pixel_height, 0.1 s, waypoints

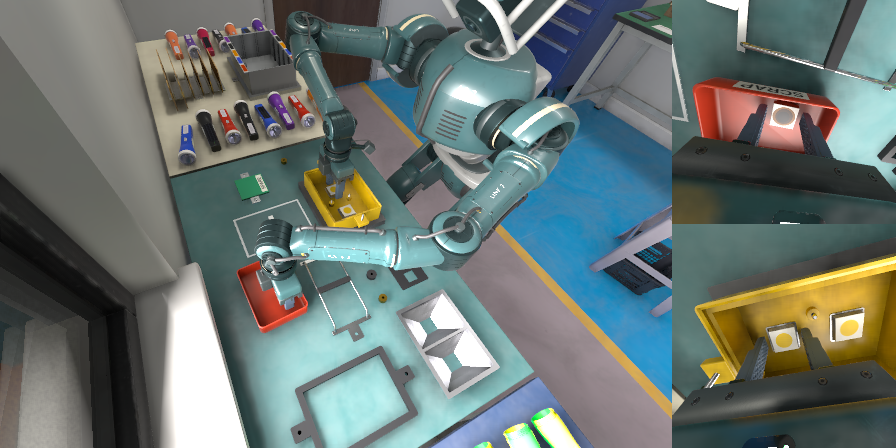R 31 661 620, -1 100 1, 44 1 -90, 47. L -79 669 301, 0 100 -1, 45 -1 -89, 46. Base. Camera 690, 4 80 60, 100 -5 0

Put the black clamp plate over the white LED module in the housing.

R334178063500501500500 L285286050501501500500 B501501500
